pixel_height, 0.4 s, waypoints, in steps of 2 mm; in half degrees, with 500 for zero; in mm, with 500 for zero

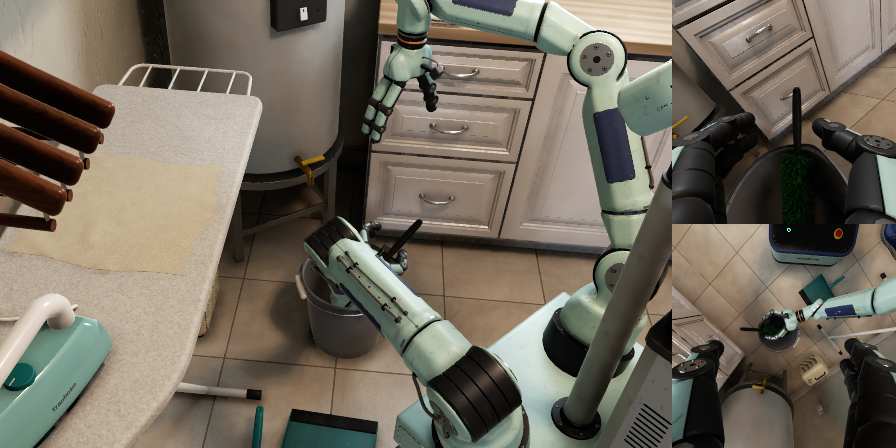R 181 875 1349, 0 100 0, -76 0 -65, 152, tips 0 -92 177, 15 90 178, -15 90 178. L 196 1354 1463, 40 25 88, 79 40 -47, 74, tips 0 49 176, 15 -47 178, -15 -47 178. Camera 1752, 3 66 75, 100 -4 0

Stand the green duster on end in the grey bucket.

R401116439 L384242205500501500516t500508500i500493500m500493500
